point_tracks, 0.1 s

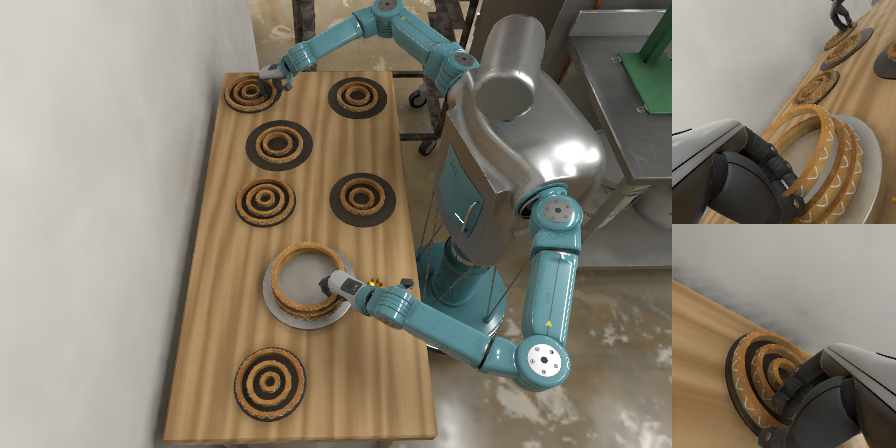R -214 -427 1531, -8 50 86, -88 -44 17, 23, tips 15 28 125, 21 66 126, 4 65 125. L 1 167 1119, -23 38 89, 78 62 -6, 7, tips 16 -36 124, 21 -58 125, 4 -58 125. Base. Camera 1976, 1 -54 -84
0: (268.8, 65.3, 1.428)
1: (275.7, 96.6, 1.528)
2: (264.7, 91.5, 1.535)
3: (0.015, 0.028, 0.125)
4: (0.021, 0.066, 0.126)
5: (0.004, 0.065, 0.125)
10: (348.1, 278.6, 1.012)
11: (339.6, 295.7, 1.118)
12: (331.0, 288.8, 1.120)
13: (0.016, -0.036, 0.124)
14: (0.021, -0.058, 0.125)
15: (0.004, -0.058, 0.125)
base: (0.000, 0.000, 0.000)

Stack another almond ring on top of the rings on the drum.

0: (269.3, 67.9, 1.437)
1: (276.1, 98.9, 1.536)
2: (265.3, 93.9, 1.544)
3: (0.014, 0.028, 0.125)
4: (0.021, 0.065, 0.125)
10: (345.0, 277.0, 1.017)
11: (338.6, 295.4, 1.122)
12: (332.0, 290.4, 1.124)
13: (0.017, -0.051, 0.118)
14: (0.020, -0.048, 0.121)
15: (0.004, -0.052, 0.122)
